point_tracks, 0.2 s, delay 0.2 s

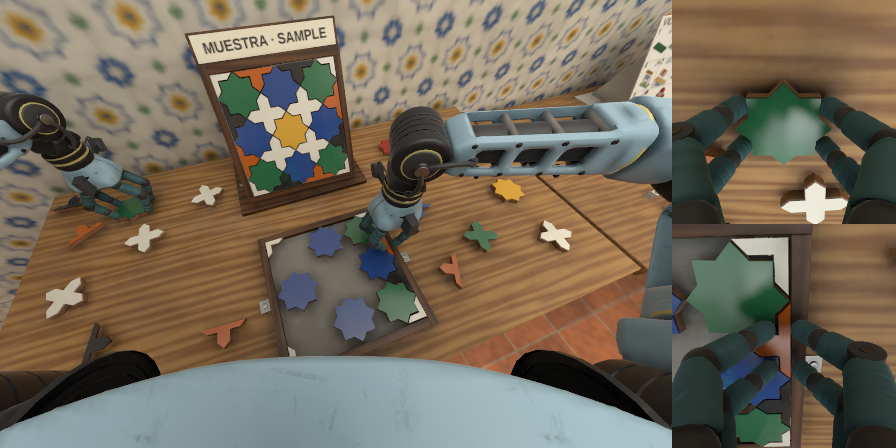R 99 26 455, 0 54 84, 94 -28 17, 11, tips 19 -14 130, 19 13 131, -19 14 131, -19 -13 130. L -480 -45 528, 0 54 84, 95 -26 16, 52, tips 19 33 131, 19 -34 131, -19 -34 131, -19 34 131. Base. Head 0 57. Camera 439, 0 -54 -84
0: (397.5, 198.3, 0.354)
1: (376.9, 237.9, 0.452)
2: (390.8, 233.5, 0.458)
3: (0.019, -0.014, 0.130)
4: (0.019, 0.013, 0.131)
5: (-0.019, 0.014, 0.131)
6: (-0.019, -0.013, 0.130)
10: (83.1, 165.4, 0.427)
11: (147.9, 200.2, 0.534)
12: (114.4, 207.6, 0.523)
13: (0.019, 0.033, 0.131)
14: (0.019, -0.034, 0.131)
15: (-0.019, -0.034, 0.131)
16: (-0.019, 0.034, 0.131)
base: (0.000, 0.000, 0.000)
head: (-0.001, 1.000)

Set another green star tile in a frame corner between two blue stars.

0: (399.6, 193.4, 0.345)
1: (375.9, 235.5, 0.442)
2: (394.0, 229.9, 0.449)
3: (0.019, -0.020, 0.130)
4: (0.019, 0.019, 0.131)
5: (-0.019, 0.019, 0.131)
6: (-0.019, -0.019, 0.131)
10: (77.5, 160.7, 0.417)
11: (140.7, 198.0, 0.523)
12: (114.4, 203.7, 0.514)
13: (0.019, 0.025, 0.129)
14: (0.019, -0.019, 0.128)
15: (-0.019, -0.020, 0.128)
16: (-0.019, 0.020, 0.128)
head: (-0.004, 1.000)
